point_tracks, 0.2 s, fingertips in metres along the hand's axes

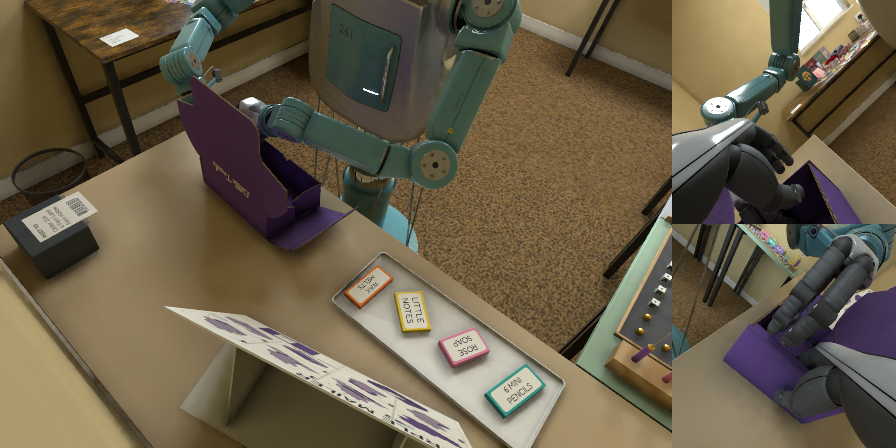R -270 -158 1106, -7 66 75, 66 60 -46, 4, tips 16 53 120, 21 71 124, 4 73 124. L -200 -212 1072, -32 38 86, 62 77 -11, 27, tips 15 -26 124, 22 -67 126, 4 -68 125. Base. Camera 790, 8 -65 -76
0: (216.5, 115.6, 1.016)
1: (219.7, 154.5, 1.112)
2: (225.1, 159.8, 1.101)
3 thumb: (0.016, 0.053, 0.120)
4 index: (0.021, 0.071, 0.124)
5 middle: (0.004, 0.073, 0.124)
10: (258.6, 100.2, 0.969)
11: (255.3, 139.4, 1.070)
12: (243.2, 124.3, 1.075)
13 thumb: (0.015, -0.026, 0.124)
14 index: (0.022, -0.067, 0.126)
15 middle: (0.004, -0.068, 0.125)
base: (0.000, 0.000, 0.000)

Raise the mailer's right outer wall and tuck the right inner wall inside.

0: (217.4, 118.4, 1.022)
1: (220.8, 156.9, 1.117)
2: (225.3, 161.4, 1.108)
3 thumb: (0.019, 0.068, 0.112)
4 index: (0.021, 0.057, 0.121)
5 middle: (0.004, 0.067, 0.123)
10: (260.2, 104.3, 0.969)
11: (256.8, 143.0, 1.071)
12: (244.9, 127.9, 1.076)
13 thumb: (0.015, -0.025, 0.124)
14 index: (0.022, -0.068, 0.126)
